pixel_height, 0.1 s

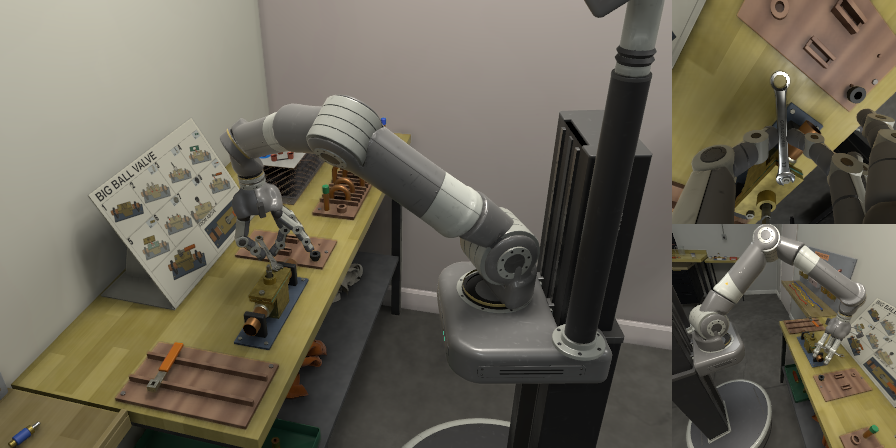R -199 846 1289, 9 100 -2, 95 -8 31, 7, tips 0 -18 175, 30 95 176, 0 12 177, -30 94 176. Base. Camera 932, -2 52 85, 100 4 0

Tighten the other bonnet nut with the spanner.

R269248086500505500493t500513495i500500500m500485493r500500500 B500500500
